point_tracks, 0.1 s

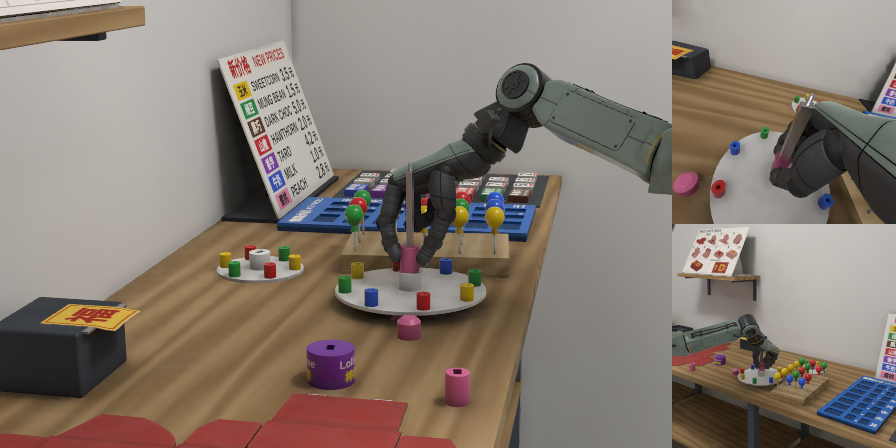R 102 37 1520, -17 98 -6, -86 -12 50, 18, tips 20 37 148, 31 74 150, 8 75 150, -14 52 68. Base. Camera 1324, -2 -97 -24
0: (425.1, 163.9, 1.527)
1: (422.8, 252.5, 1.511)
2: (397.8, 248.7, 1.530)
3: (0.020, 0.037, 0.148)
4: (0.031, 0.074, 0.150)
5: (0.008, 0.075, 0.150)
6: (-0.014, 0.052, 0.068)
base: (0.000, 0.000, 0.000)

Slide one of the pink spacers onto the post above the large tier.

0: (424.9, 165.2, 1.528)
1: (417.8, 252.9, 1.515)
2: (402.5, 250.7, 1.527)
3: (0.020, 0.042, 0.147)
4: (0.030, 0.072, 0.149)
5: (0.008, 0.072, 0.149)
